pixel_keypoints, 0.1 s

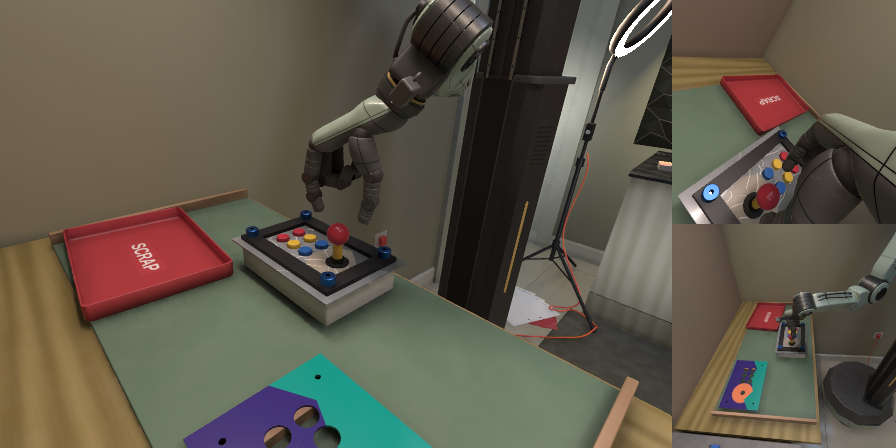R 7 -26 555, -3 91 41, -86 -23 45, 38, tips 20 17 149, 19 95 150, 8 53 90, -13 48 80. Base. Camera 1166, 3 -91 -41

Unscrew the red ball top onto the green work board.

R504376527516502521489487529t500500500i500500500m500499500r501500500 B500500500
